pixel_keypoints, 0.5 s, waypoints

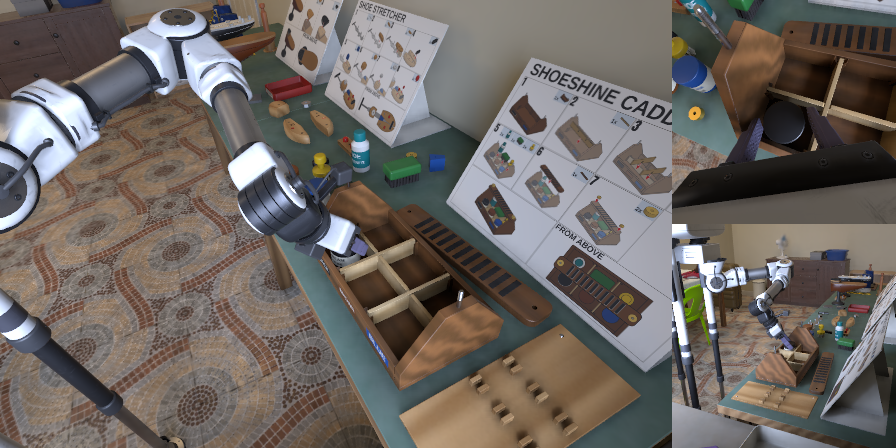R 13 30 655, 40 26 88, 82 31 -47, 63. Base. Camera 514, -9 -75 -66

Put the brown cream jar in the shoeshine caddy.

R463453418478477434520501430 B500500500
